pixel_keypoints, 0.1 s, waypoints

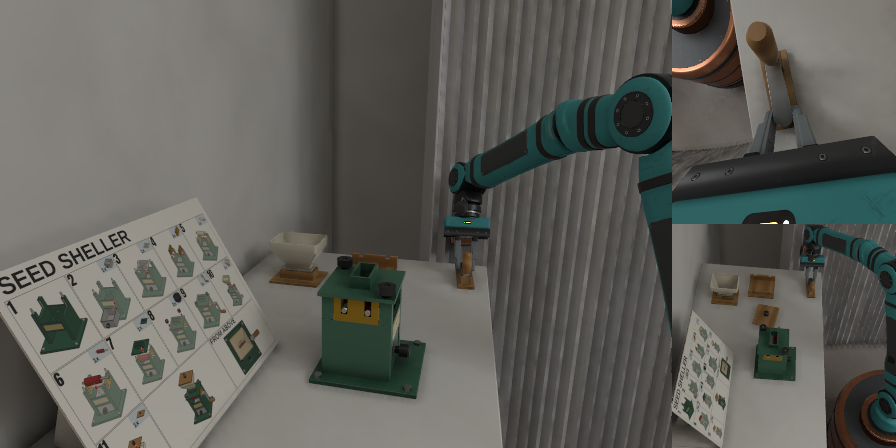R 324 105 1261, -8 98 -17, -98 -5 18, 24. Camera 446, 1 -97 -25

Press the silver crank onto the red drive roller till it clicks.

R629485497632555499623554496
